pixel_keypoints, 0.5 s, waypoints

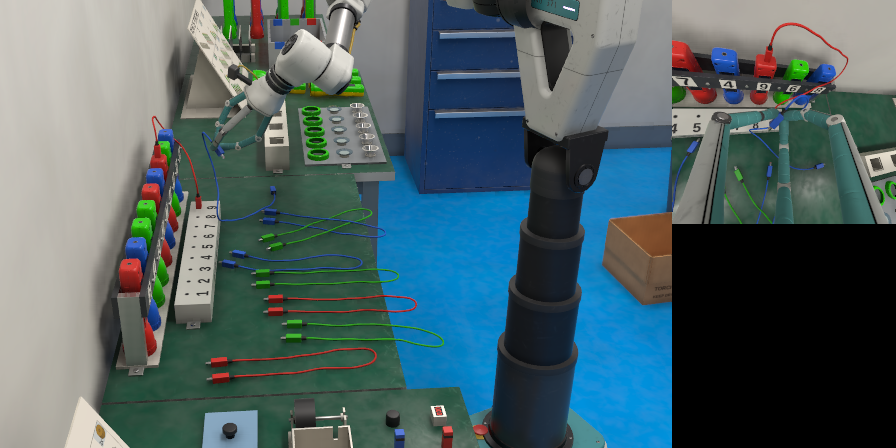R -247 -168 1801, -64 54 55, 41 -37 84, 5, tips 0 -15 199, 5 2 197, -5 3 198. Base. Camera 863, 0 -89 -45

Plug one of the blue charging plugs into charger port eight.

R408425512360453506366441508t500521493i495488496m507485495 B500500500
